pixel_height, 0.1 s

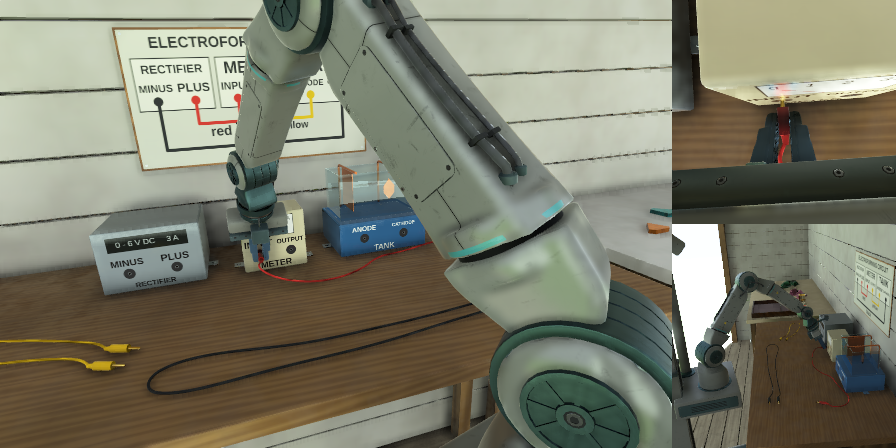R -176 297 741, -13 89 43, 96 0 28, 11. Base. Camera 347, -2 31 95, 100 5 0

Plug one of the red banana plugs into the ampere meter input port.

R259251049501500500489 B500500500
